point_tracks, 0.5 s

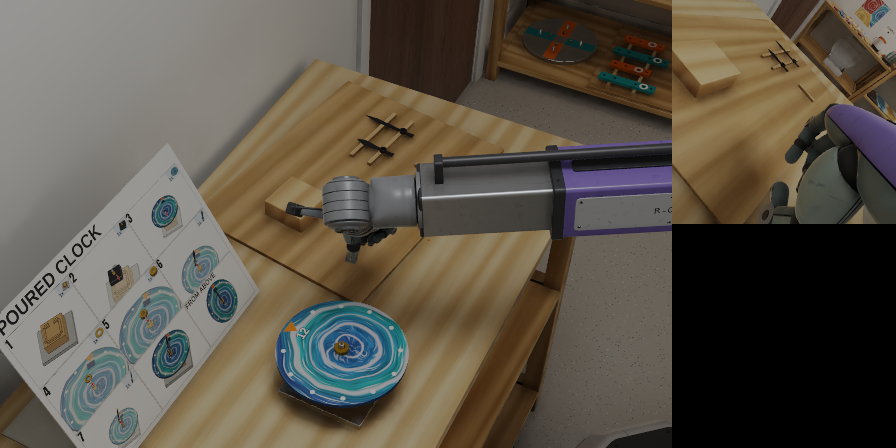R 39 37 1767, 0 71 71, 35 -67 66, 7, tips 18 29 104, 18 67 105, 6 36 86, -8 31 78, -18 32 70. Base. Camera 1369, 1 -71 -70
0: (360.7, 191.5, 1.682)
1: (356.6, 251.7, 1.758)
2: (362.2, 240.2, 1.776)
3: (0.018, 0.029, 0.104)
4: (0.018, 0.067, 0.105)
5: (0.006, 0.036, 0.086)
6: (-0.008, 0.031, 0.078)
7: (-0.018, 0.032, 0.070)
base: (0.000, 0.000, 0.000)

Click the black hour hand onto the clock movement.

0: (372.8, 131.1, 1.787)
1: (367.7, 189.6, 1.865)
2: (374.7, 179.9, 1.882)
4: (0.017, 0.067, 0.105)
6: (-0.008, 0.031, 0.077)
7: (-0.018, 0.032, 0.071)
